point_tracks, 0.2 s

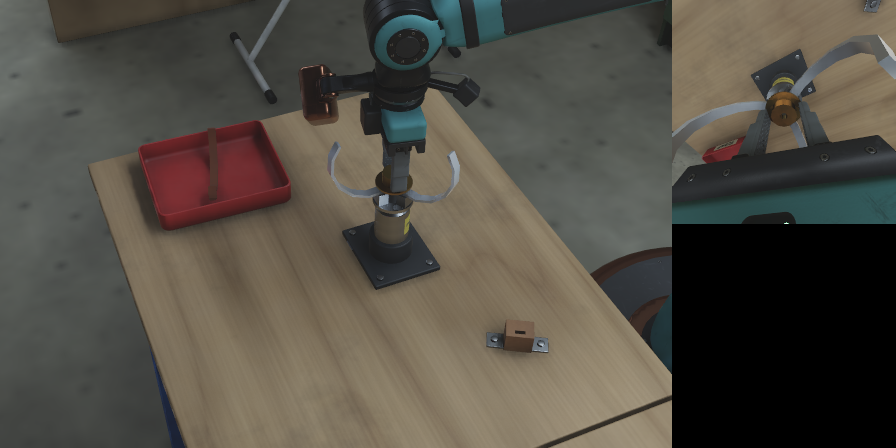R 77 -71 1262, 0 71 70, 17 69 -70, 39. Camera 988, 0 -71 -70
0: (397.5, 96.2, 1.178)
1: (389.0, 154.9, 1.283)
2: (398.5, 184.3, 1.241)

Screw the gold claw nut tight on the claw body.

0: (397.4, 96.0, 1.178)
1: (382.3, 156.2, 1.281)
2: (404.9, 182.5, 1.244)
